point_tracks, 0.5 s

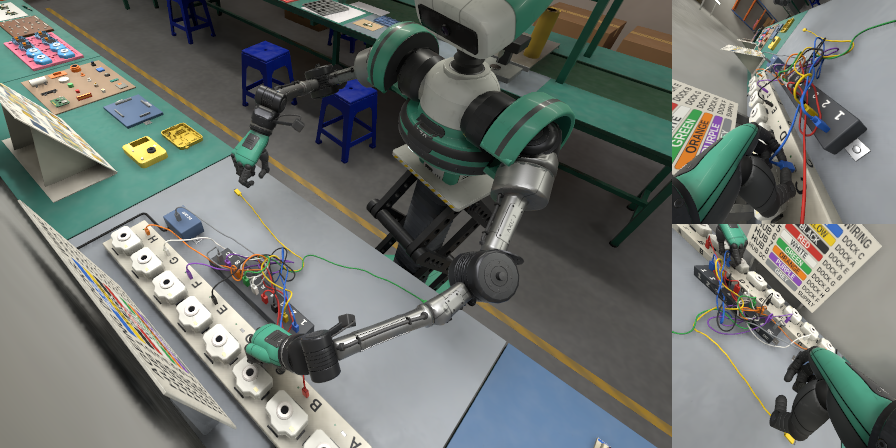R -219 -115 991, -5 67 74, -55 60 -58, 11, tips 18 28 106, 17 66 108, 6 44 74, -10 40 66, -22 39 60. L -137 280 750, -25 71 66, 72 59 -37, 2, tips 18 -33 107, 19 -56 109, 6 -45 63, -10 -43 56, -22 -42 51. Base. Camera 796, 6 -67 -74
0: (249.7, 144.7, 0.902)
1: (259.1, 177.9, 1.000)
2: (251.3, 184.0, 0.982)
3: (0.018, 0.028, 0.106)
4: (0.017, 0.066, 0.108)
5: (0.006, 0.044, 0.074)
6: (-0.010, 0.040, 0.066)
7: (-0.022, 0.039, 0.060)
10: (276.9, 327.8, 0.671)
11: (272.3, 361.8, 0.746)
12: (265.3, 354.0, 0.754)
13: (0.018, -0.033, 0.107)
14: (0.019, -0.056, 0.109)
15: (0.006, -0.045, 0.063)
16: (-0.010, -0.043, 0.056)
17: (-0.022, -0.042, 0.051)
base: (0.000, 0.000, 0.000)

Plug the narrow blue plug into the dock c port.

0: (249.5, 144.9, 0.902)
1: (258.9, 178.1, 1.000)
2: (251.2, 184.2, 0.982)
4: (0.017, 0.065, 0.108)
7: (-0.021, 0.039, 0.060)
10: (277.6, 330.1, 0.676)
11: (272.2, 362.9, 0.752)
12: (266.3, 355.6, 0.760)
13: (0.020, -0.056, 0.092)
14: (0.024, -0.033, 0.092)
